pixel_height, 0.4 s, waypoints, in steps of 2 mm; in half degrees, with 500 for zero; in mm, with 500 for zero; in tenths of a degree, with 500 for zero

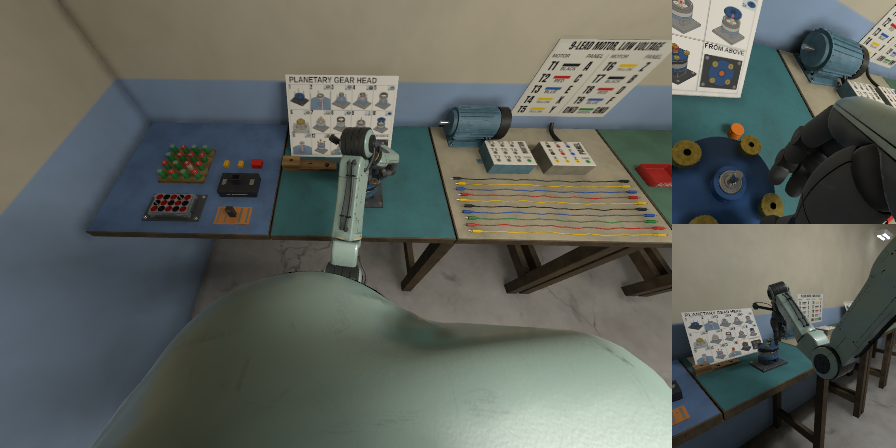R 131 635 558, 0 100 0, 75 0 66, 28, tips 19 33 149, 31 80 150, 8 80 150, -13 48 79. Base. Camera 1652, 0 86 51, 100 0 0

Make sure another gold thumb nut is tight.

R375168521500457501500t500500500i499501500m500500500r500500501 B500500500
